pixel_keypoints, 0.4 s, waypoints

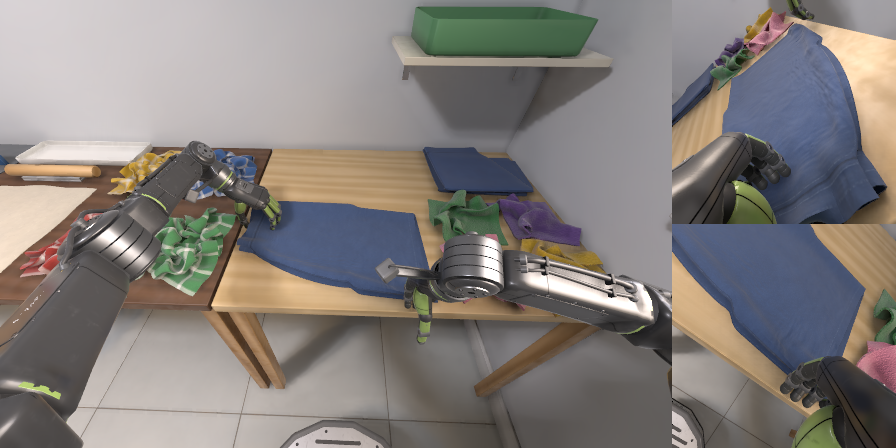R 154 183 506, -2 90 43, 4 -43 90, 70, tips 15 4 124, 21 90 125, 4 89 125, -13 89 122, -28 92 108. L -208 1 721, 4 71 70, -100 -1 7, 56, tips 15 -9 125, 21 -80 126, 4 -81 125, -12 -81 122, -27 -83 111. Base. Head 2 45. Camera 1307, 0 -71 -71

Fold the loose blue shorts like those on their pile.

R589562500583665506573616495t500500500i500500500r500500500l500500500 L414449504417501503436501505t500494500i500507500m500506500r500508500l499492498 B500500500
